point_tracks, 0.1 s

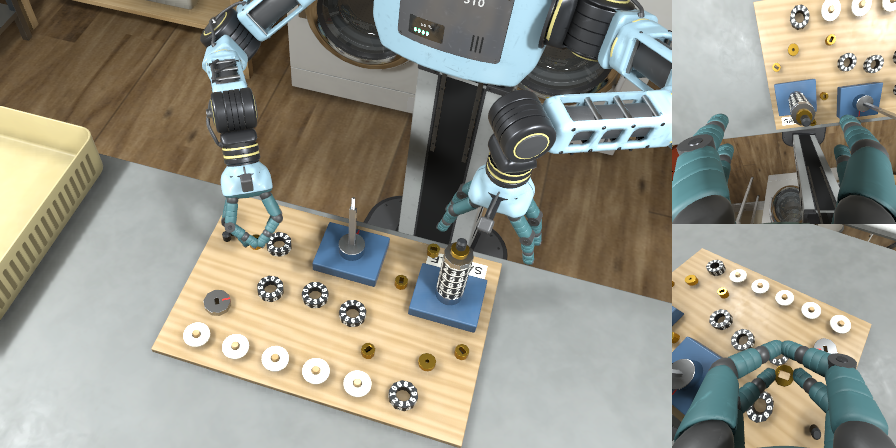R -136 27 1198, 14 96 23, -98 17 -13, 0, tips 19 -7 127, 19 3 125, -19 17 130, -19 -16 130. L 227 10 1044, 0 59 81, -90 -36 26, 112, tips 19 66 131, 19 -66 131, -19 -66 131, -19 66 131. Camera 1111, 0 -59 -81
0: (243.3, 169.8, 1.170)
1: (260.8, 238.2, 1.200)
2: (249.1, 240.2, 1.197)
3: (0.019, -0.007, 0.127)
4: (0.019, 0.003, 0.125)
5: (-0.019, 0.017, 0.130)
6: (-0.019, -0.016, 0.130)
10: (504.5, 178.0, 0.947)
11: (446.9, 214.2, 1.061)
12: (531.9, 246.4, 1.027)
13: (0.019, 0.066, 0.131)
14: (0.019, -0.066, 0.131)
15: (-0.019, -0.066, 0.131)
16: (-0.019, 0.066, 0.131)

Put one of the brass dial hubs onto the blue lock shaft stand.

0: (273.5, 146.0, 1.136)
1: (287.3, 218.0, 1.163)
2: (275.1, 219.2, 1.162)
3: (0.019, -0.008, 0.128)
4: (0.019, 0.003, 0.126)
5: (-0.019, 0.002, 0.124)
6: (-0.019, -0.001, 0.124)
10: (504.5, 178.1, 0.947)
11: (446.9, 214.4, 1.061)
12: (531.9, 246.5, 1.027)
